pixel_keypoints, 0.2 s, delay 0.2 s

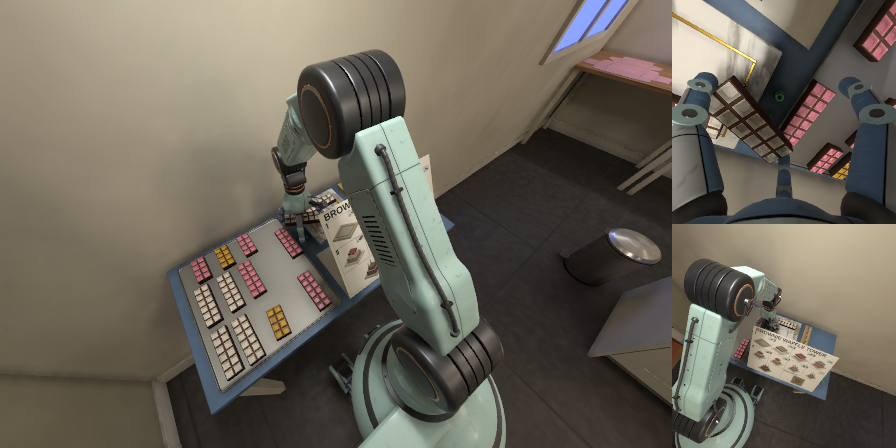R -117 4 768, 3 71 70, -79 45 -42, 142, tips 0 -84 145, 64 37 148, -68 40 146. Base. Camera 700, 0 -60 -80

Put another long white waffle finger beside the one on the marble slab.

R485438562500461565478500543t500502501i500500500m502497501
